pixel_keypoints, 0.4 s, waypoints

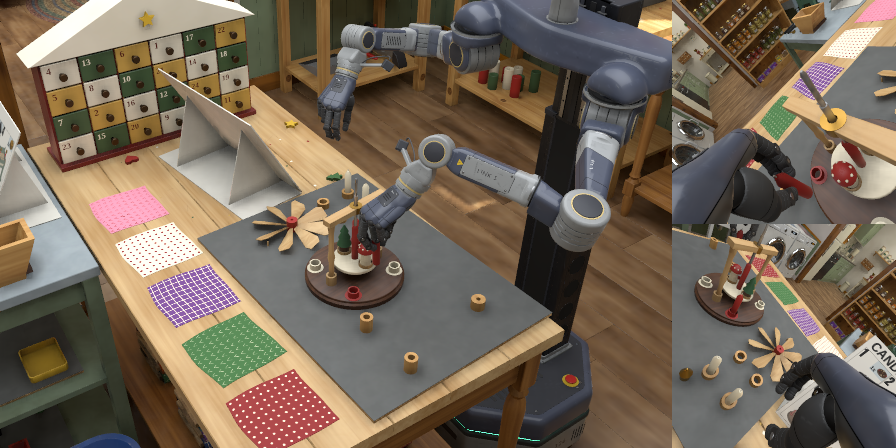R 11 -240 1975, 0 80 60, -51 51 -69, 36, tips 15 21 125, 23 72 125, 7 72 125, -10 40 66, -21 39 60. L 87 37 1612, -1 80 60, 94 -21 29, 8, tips 16 -36 125, 23 -60 125, 6 -58 125, -10 -43 56, -22 -42 51. Base. Camera 1166, 0 -80 -60

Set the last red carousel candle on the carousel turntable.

R503297500509353500498367500t500500500r500500500l500500500 L517470503520538502512541503t501482493i498510496m499508496r500500500l501501501 B500500500
